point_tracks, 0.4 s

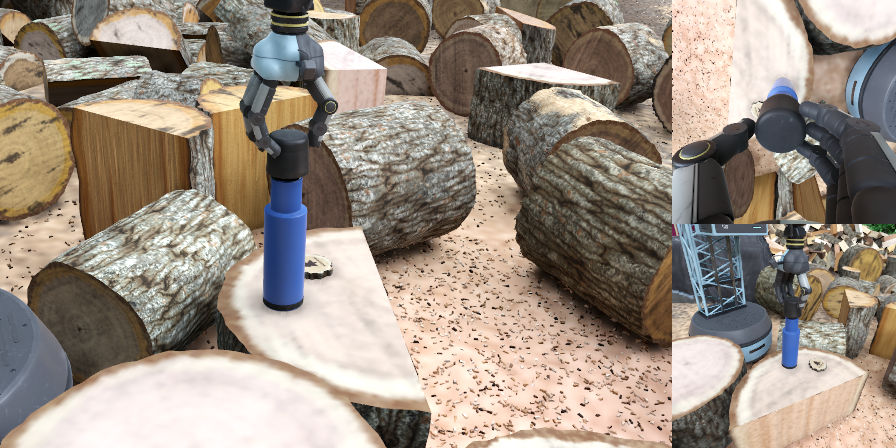R -84 -147 1210, -6 90 44, -94 10 -32, 66, tips 0 -50 175, 30 28 178, 0 40 178, -30 28 178. Camera 1026, 6 -90 -43
0: (287.2, 65.0, 1.158)
1: (309.4, 134.4, 1.224)
2: (260.1, 137.3, 1.196)
3: (0.000, -0.050, 0.175)
4: (0.030, 0.028, 0.178)
5: (0.000, 0.040, 0.178)
6: (-0.030, 0.028, 0.178)

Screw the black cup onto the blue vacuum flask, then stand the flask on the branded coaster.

0: (286.2, 87.8, 1.174)
1: (304.0, 155.4, 1.238)
2: (263.8, 158.1, 1.215)
3: (0.000, -0.020, 0.170)
4: (0.030, 0.013, 0.174)
5: (0.000, 0.021, 0.174)
6: (-0.030, 0.014, 0.174)
